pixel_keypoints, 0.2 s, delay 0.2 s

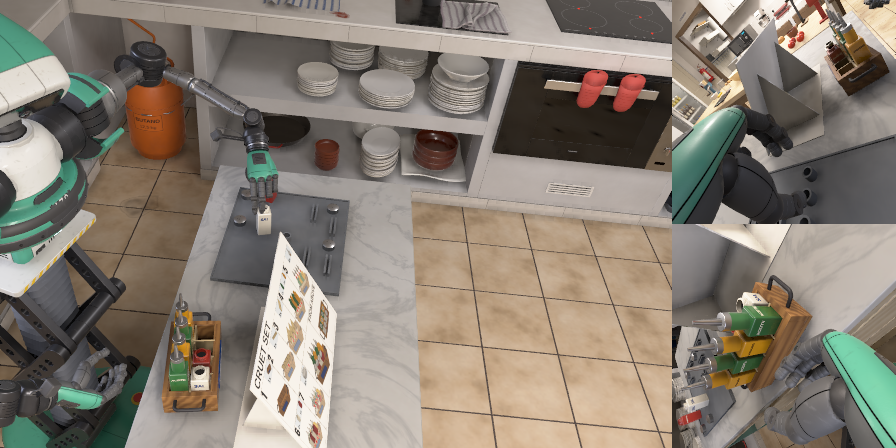R -454 280 1286, 30 -55 78, 56 76 32, 30, tips 15 24 125, 21 70 125, 4 69 125, -12 70 122, -28 72 109. L -206 -50 1650, 0 93 38, -24 -36 90, 46, tips 14 -16 124, 24 -77 126, 7 -77 126, -10 -40 66, -22 -39 60. Base. Camera 1232, 9 -75 -66

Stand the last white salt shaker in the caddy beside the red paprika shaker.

R240773500267690499286719501t500500500m500500500r500500500l500499500 L426394547427452544430462550t500500500i500500500r500500500l500500500 B500500500
